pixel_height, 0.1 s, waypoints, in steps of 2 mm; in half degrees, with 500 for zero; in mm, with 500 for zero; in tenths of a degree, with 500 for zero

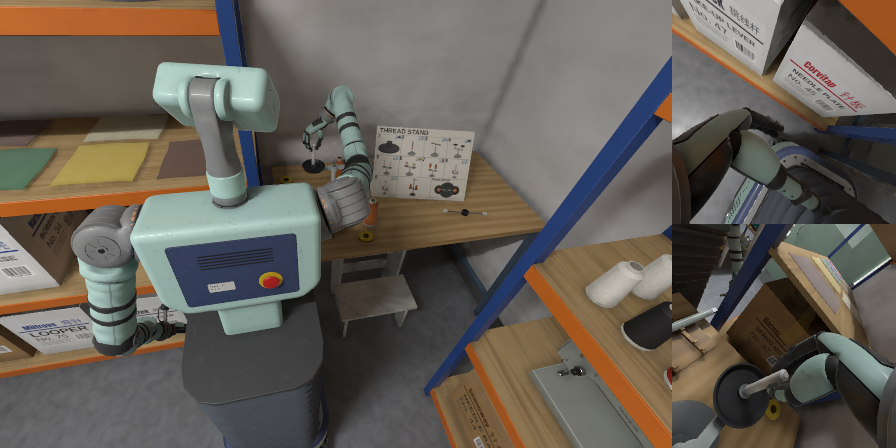R -50 634 1043, 0 100 0, -97 0 -26, 10, tips 13 27 105, 20 50 106, 5 50 106. L -471 1152 569, 87 43 25, 50 -81 -32, 81, tips 13 10 103, 18 -89 104, 3 -89 105. Base. Camera 1657, 4 70 71, 100 -6 0

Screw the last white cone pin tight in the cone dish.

R312147511500500500492t500504500i500494500m500495500 L195327252500500500500 B500500500
